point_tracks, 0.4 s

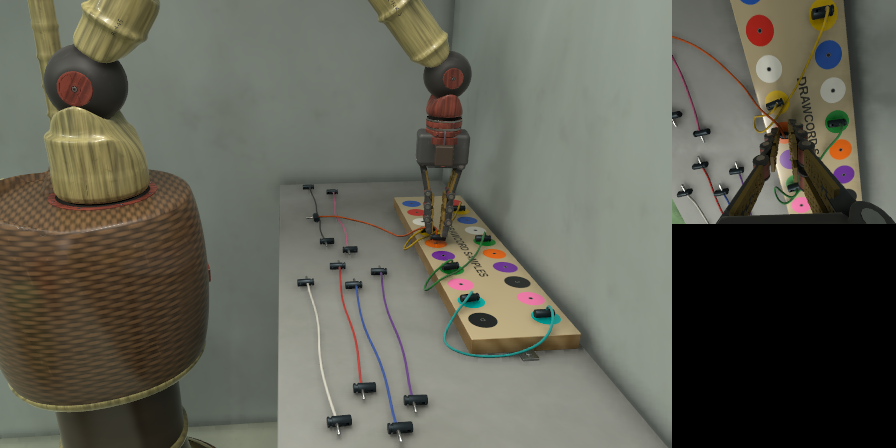R 193 -1 1101, 0 93 38, 100 3 -8, 14. Base. Camera 475, 0 -93 -37
0: (440.1, 161.9, 1.055)
1: (426.9, 222.1, 1.102)
2: (444.7, 222.7, 1.099)
base: (0.000, 0.000, 0.000)

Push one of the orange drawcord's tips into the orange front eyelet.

0: (435.6, 172.1, 1.063)
1: (422.6, 231.5, 1.110)
2: (440.1, 232.1, 1.107)
